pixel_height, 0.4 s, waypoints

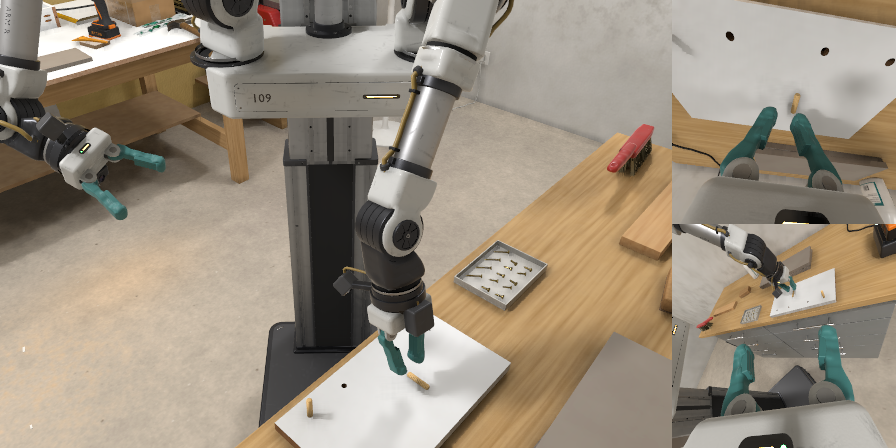R -266 400 628, 88 38 -30, -42 31 -85, 72. L 91 585 492, 15 96 -22, 79 1 62, 16. Camera 652, 0 59 80, 100 1 0

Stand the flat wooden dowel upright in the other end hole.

R137185253500500500500 L415360054503484501500
